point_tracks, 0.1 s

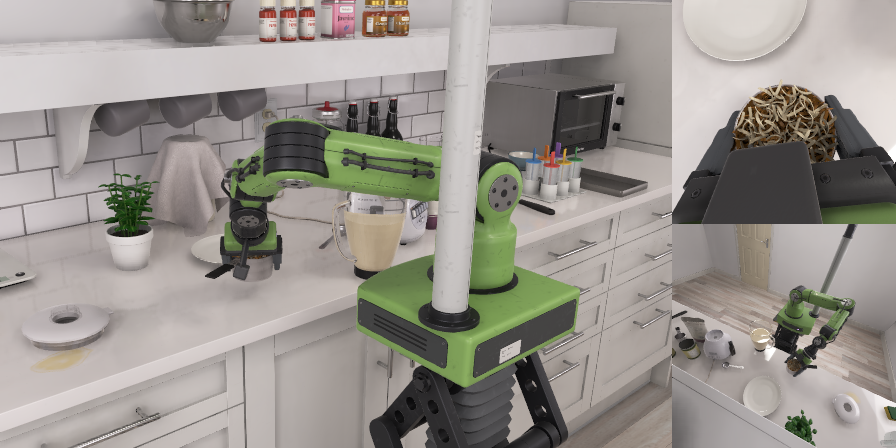R -166 76 1424, -7 50 86, 100 -2 9, 86. Camera 596, 2 -95 -32
0: (249.4, 231.6, 1.320)
1: (224.8, 261.7, 1.419)
2: (278.1, 260.4, 1.428)

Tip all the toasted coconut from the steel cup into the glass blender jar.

0: (249.3, 213.5, 1.310)
1: (229.6, 244.6, 1.412)
2: (278.2, 244.4, 1.416)
